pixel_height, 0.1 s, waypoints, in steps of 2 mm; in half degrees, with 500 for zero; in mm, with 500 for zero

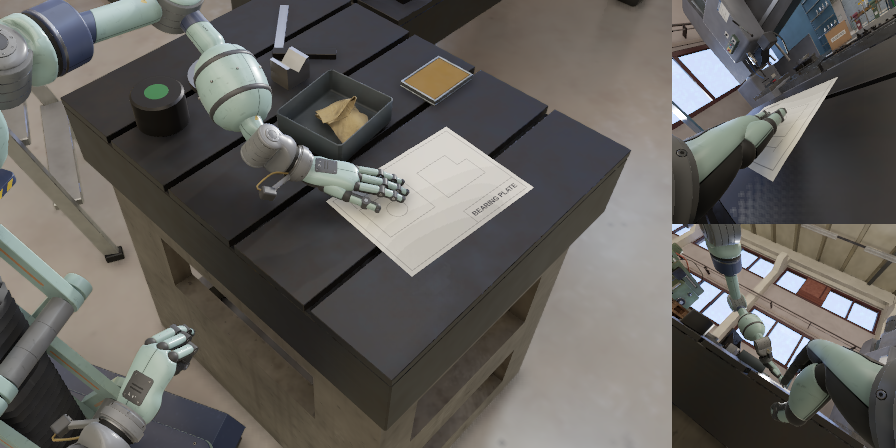R -232 920 547, 41 57 72, 29 -82 49, 17, tips 15 24 124, 15 69 125, 6 43 74, -10 40 66. L 32 964 859, 32 95 -2, -95 32 2, 27, tips 56 -104 75, 27 -143 96, 3 -149 107, -17 -144 98. Camera 1810, 0 76 65, 100 0 0

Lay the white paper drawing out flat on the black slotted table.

R183345445500500500501t501499500i500500500m500500500r500501499 L349194444499501501499t500500500i500500500m501500500r499499500
